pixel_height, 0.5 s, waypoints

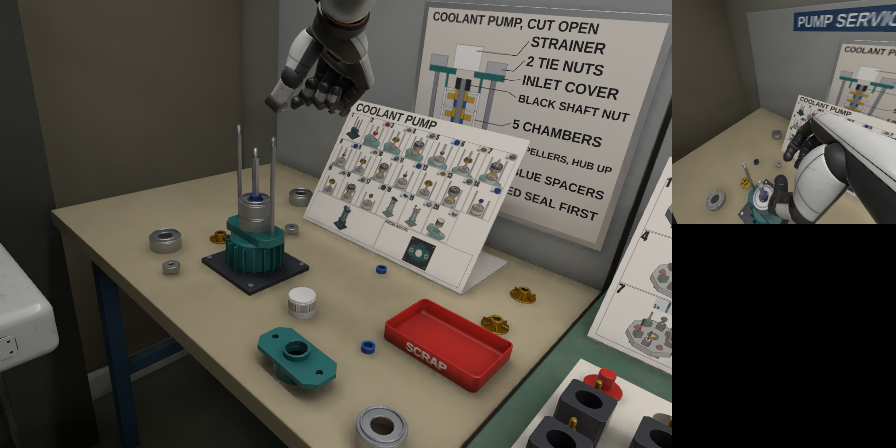R -69 156 769, -51 84 19, 42 5 90, 14, tips 24 41 155, 24 92 157, 9 62 105, -14 57 94, -30 55 84. Base. Camera 457, 3 41 91, 100 -7 0

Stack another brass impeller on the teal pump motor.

R352165228481560491501t500499500i500500500m500500500r500500500l500500500 B500500500
